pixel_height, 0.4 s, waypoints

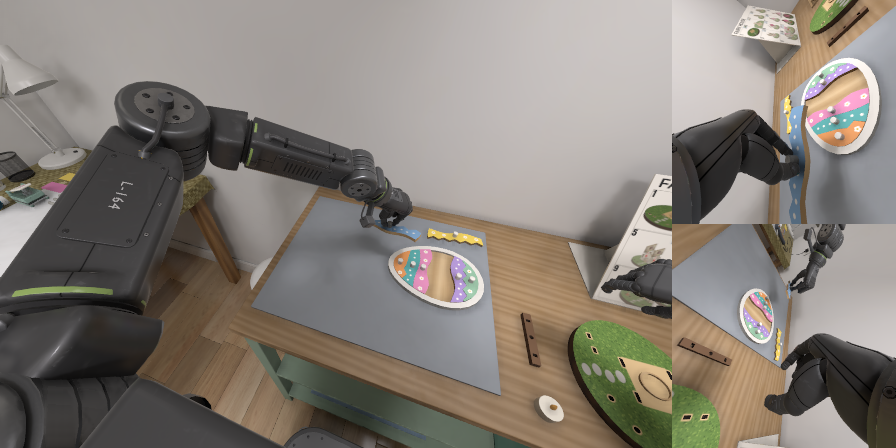R 473 374 202, 27 90 35, -73 -5 68, 25, tips 13 13 104, 13 65 105, 5 37 62, -8 34 55, -18 33 50. L 137 432 438, 0 97 25, -99 3 -14, 5, tips 12 -23 105, 14 -45 106, 5 -37 60, -8 -34 54, -18 -33 49. Base. Camera 563, 0 71 71, 100 0 0

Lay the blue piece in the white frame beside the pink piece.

R628298189500500500499t500500500i500500500m500500500l500500500 L410237104503558498495t501495499i501501499m500500500r500500500l500500500 B500500500
